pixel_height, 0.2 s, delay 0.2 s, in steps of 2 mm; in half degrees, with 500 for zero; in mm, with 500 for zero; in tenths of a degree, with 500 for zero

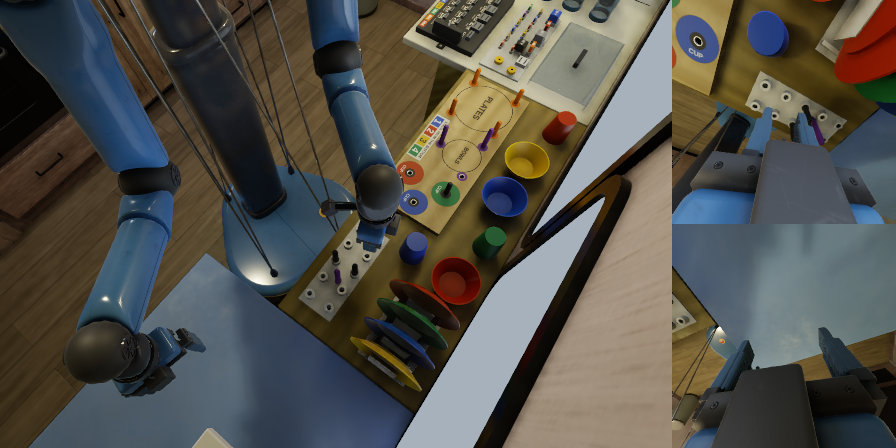R -312 728 52, 0 100 0, -75 0 -66, 94. L 54 782 311, 1 100 0, -30 1 -95, 34. Base. Camera 1671, -3 91 40, 100 3 0

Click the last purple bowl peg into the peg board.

R173364472 L340263441499486501500 B500500500
